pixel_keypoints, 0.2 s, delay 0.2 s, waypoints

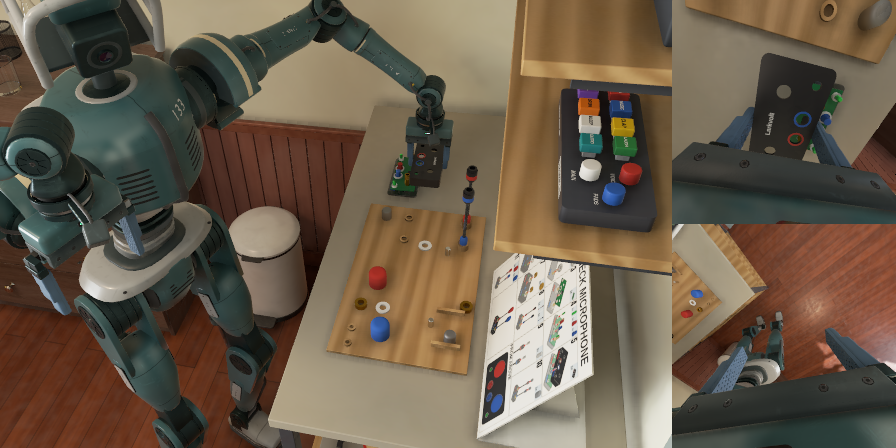R -303 63 850, 6 72 69, -59 58 -55, 110. L 235 -159 1689, 6 71 70, -97 -11 20, 76. Base. Camera 1152, -6 -72 -69

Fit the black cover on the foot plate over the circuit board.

R233468499 L577341510561397509592401510 B500500500
